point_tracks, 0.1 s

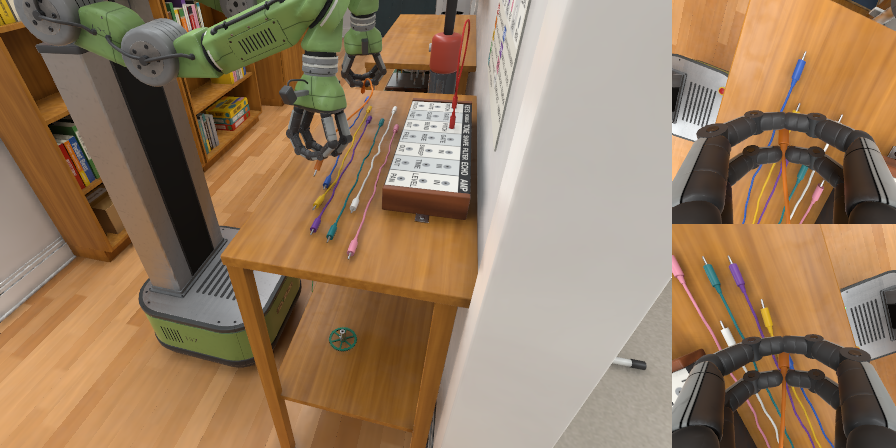R -36 -124 727, -5 88 48, -81 -32 49, 0, tips 18 -5 131, 18 4 132, -18 9 130, -18 -9 131. L 72 -376 1041, 5 66 75, 100 -9 1, 0, tips 18 5 131, 18 -4 132, -18 -9 130, -18 9 130. Base. Camera 1183, -4 -79 -61
0: (318.3, 90.4, 0.669)
1: (320.3, 158.1, 0.722)
2: (311.9, 155.6, 0.732)
3: (0.018, -0.005, 0.131)
4: (0.018, 0.004, 0.132)
5: (-0.018, 0.009, 0.130)
6: (-0.018, -0.009, 0.131)
10: (361.9, 37.7, 0.951)
11: (365.6, 82.8, 1.041)
12: (358.2, 83.4, 1.041)
13: (0.018, 0.005, 0.131)
14: (0.018, -0.004, 0.132)
15: (-0.018, -0.009, 0.130)
16: (-0.018, 0.009, 0.130)
base: (0.000, 0.000, 0.000)

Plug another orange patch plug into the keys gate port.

0: (321.5, 84.9, 0.668)
1: (325.6, 151.9, 0.727)
2: (318.1, 149.1, 0.738)
3: (0.018, 0.015, 0.114)
4: (0.018, -0.026, 0.104)
5: (-0.018, -0.019, 0.108)
6: (-0.018, 0.018, 0.108)
10: (365.0, 33.7, 0.950)
11: (368.5, 80.6, 1.035)
12: (361.2, 81.6, 1.033)
13: (0.018, -0.014, 0.115)
14: (0.018, 0.026, 0.104)
15: (-0.018, 0.018, 0.109)
16: (-0.018, -0.018, 0.109)
